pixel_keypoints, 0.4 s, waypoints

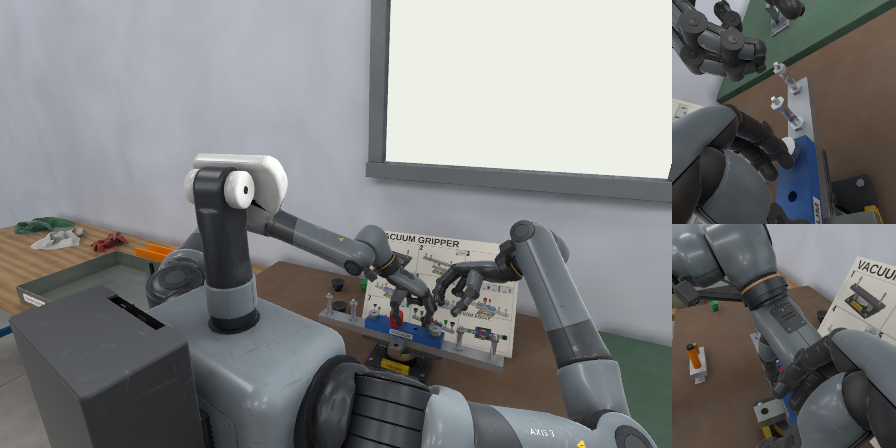R 245 174 797, -55 83 2, -40 -29 87, 35, tips 17 21 124, 26 73 125, 6 73 125, -13 40 67. L 187 236 902, 2 95 31, -99 -2 11, 47, tips 19 -16 124, 26 -79 125, 6 -79 125, -13 -40 66. Base. Camera 648, -1 -95 -31

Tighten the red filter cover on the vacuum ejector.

R640548500617624503602608496t500500500i500500500m500500500r500500500 L560569535544632531573633534t498501500i500500500m500499500r500500500 B500500500
